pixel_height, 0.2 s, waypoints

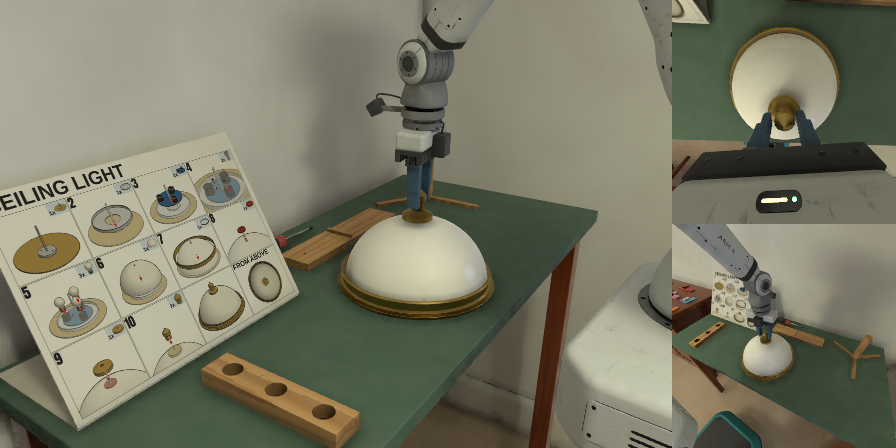R 137 338 979, -1 100 1, 48 0 88, 35. Base. Camera 497, 0 37 93, 100 1 0

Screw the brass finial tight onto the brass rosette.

R418196159500486500507 B500500500
